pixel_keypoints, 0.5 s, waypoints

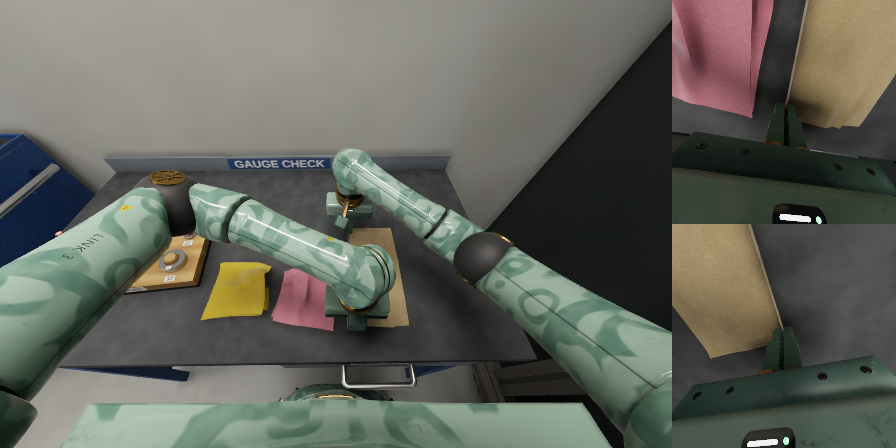R 33 14 625, 0 62 79, -100 -2 1, 2. L 37 199 481, 0 61 79, 100 3 -2, 3. Base. Head 0 52. Camera 1344, 0 -62 -79

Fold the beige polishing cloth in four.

R513459496519505496503505497 L520606496526637496505635497 B500500500
